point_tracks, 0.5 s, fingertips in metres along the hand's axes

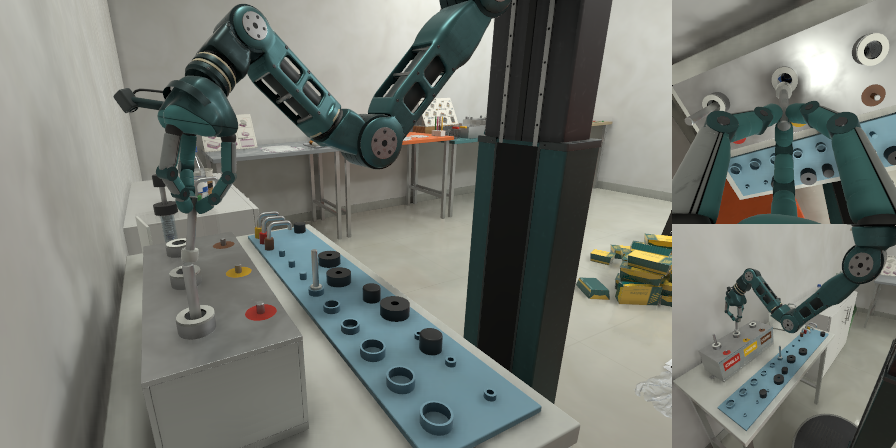R -195 -30 527, -15 96 21, 42 -13 90, 5, tips 0 -11 152, 9 5 152, -10 6 151. Base. Camera 376, -4 -95 -31
0: (198.6, 110.7, 0.501)
1: (184.7, 201.8, 0.516)
2: (198.7, 200.3, 0.538)
3 thumb: (0.000, -0.011, 0.152)
4 index: (0.009, 0.005, 0.152)
5 middle: (-0.010, 0.006, 0.151)
base: (0.000, 0.000, 0.000)

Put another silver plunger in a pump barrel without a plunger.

0: (193.1, 112.9, 0.501)
1: (175.4, 203.9, 0.511)
2: (193.6, 202.2, 0.541)
3 thumb: (0.000, 0.009, 0.139)
4 index: (-0.016, -0.009, 0.133)
5 middle: (0.015, -0.009, 0.132)
